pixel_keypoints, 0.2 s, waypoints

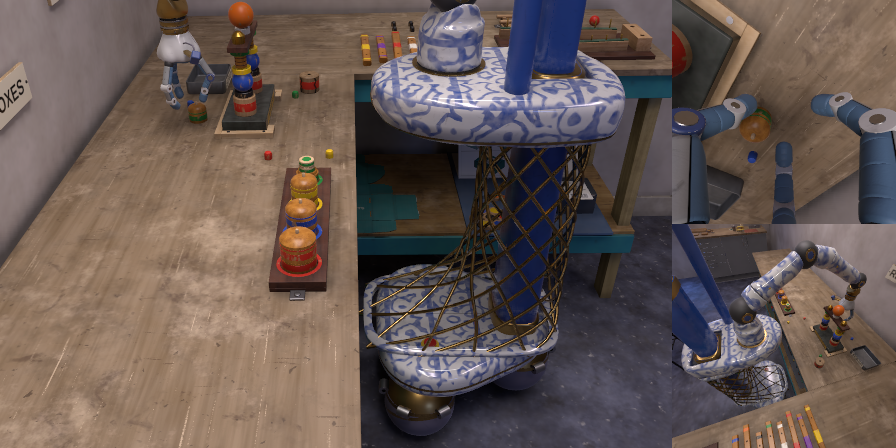R -335 -283 1520, 3 84 54, -100 7 -5, 55, tips 0 -36 147, 31 18 147, -30 18 147. Base. Camera 1517, -2 -83 -55

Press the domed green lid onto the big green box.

R348227528373303525337304528t500500500i500500500m500500500
